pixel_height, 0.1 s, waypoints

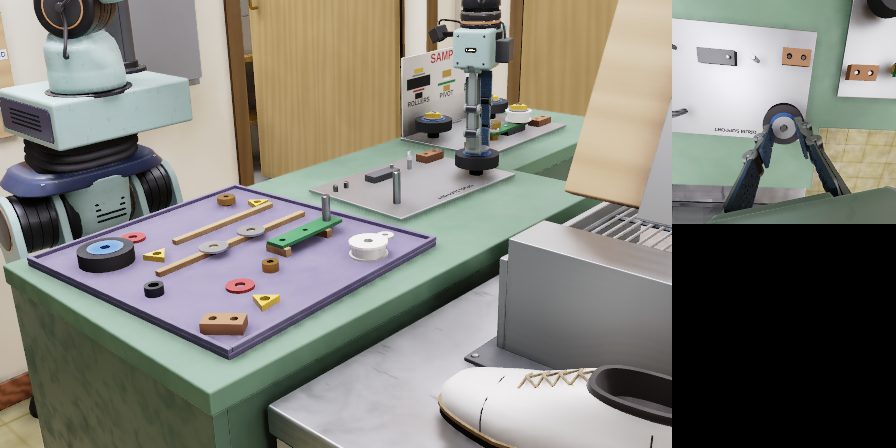R 224 346 1272, 0 100 0, 46 0 89, 36. Base. Camera 417, -1 36 93, 100 4 0

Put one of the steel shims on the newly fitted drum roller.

R476139066500500500496 B500500500
